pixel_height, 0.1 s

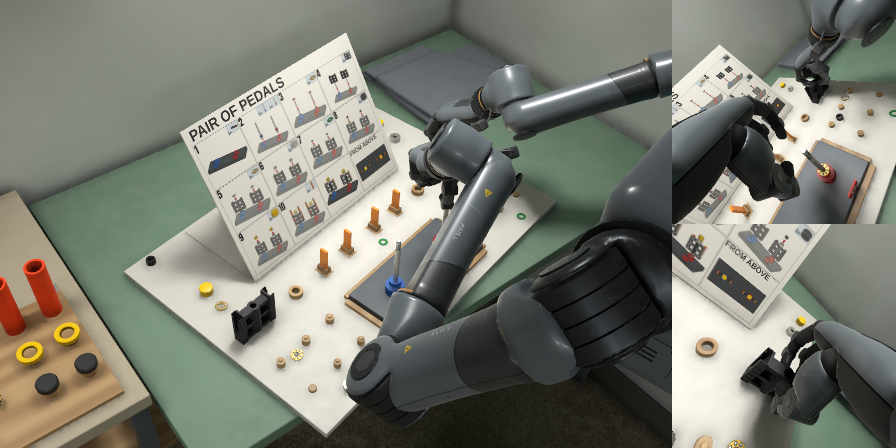R 236 986 1209, 0 100 0, -75 0 66, 7, tips 18 28 107, 25 60 109, 6 44 73, -13 40 65. L 179 869 952, 8 99 6, 29 3 -96, 18, tips 17 -22 108, 26 -70 109, 6 -44 75, -13 -40 66. Base. Camera 1045, 0 71 71, 100 0 0

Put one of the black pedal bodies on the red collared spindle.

R447148059500500500493t501507497i500493496m500500497r500500497 L413197179499497501501t500501500i500500500m500500500r500500499 B500500500
